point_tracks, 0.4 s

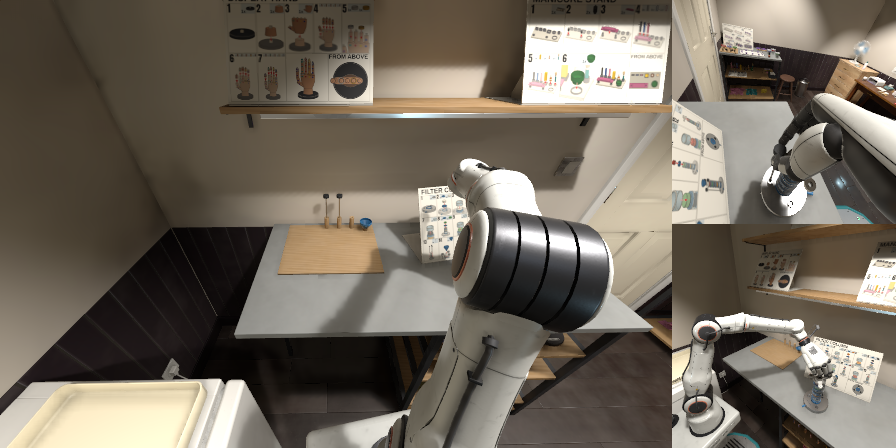R 536 44 713, 28 57 77, 86 21 -47, 10, tips 21 43 176, 22 86 178, 9 64 89, -14 61 79, -31 59 72. Base. Camera 1553, 0 -82 -57
0: (516.2, 214.2, 0.620)
1: (497.6, 235.8, 0.720)
2: (509.1, 238.0, 0.706)
3: (0.021, 0.043, 0.176)
4: (0.022, 0.086, 0.178)
5: (0.009, 0.064, 0.089)
6: (-0.014, 0.061, 0.079)
7: (-0.031, 0.059, 0.072)
base: (0.000, 0.000, 0.000)

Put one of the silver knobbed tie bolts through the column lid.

0: (507.1, 210.8, 0.637)
1: (498.7, 235.4, 0.723)
2: (505.7, 238.1, 0.709)
3: (0.022, 0.051, 0.174)
4: (0.023, 0.081, 0.177)
6: (-0.014, 0.062, 0.079)
